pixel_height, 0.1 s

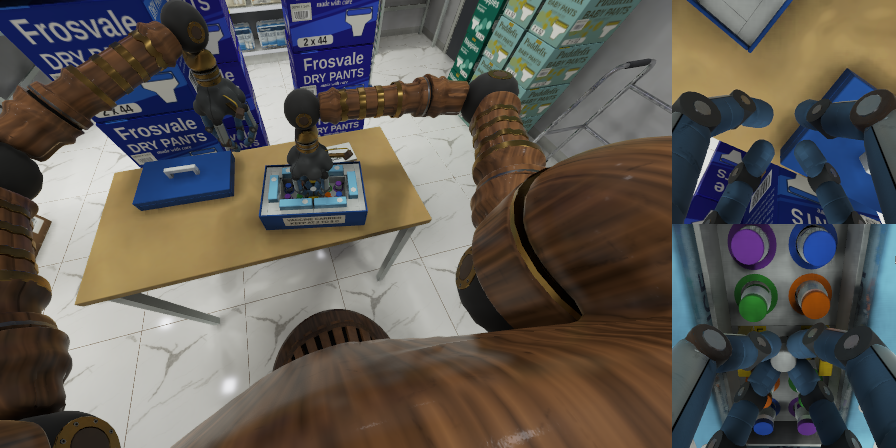R -74 587 476, 0 100 2, -67 1 -74, 15, tips 0 -17 179, 17 0 179, 1 17 179, -18 0 179. L -307 478 578, 0 100 0, 0 0 -100, 32, tips 0 26 179, 26 0 178, 0 -26 179, -26 0 179. Base. Camera 667, 0 87 50, 100 0 0

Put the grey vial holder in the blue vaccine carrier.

R312188077500500500485t501514492i486501493m499477486r518500490 L237140189500500500501t500500500i499500500m500499500r500500500 B500500500
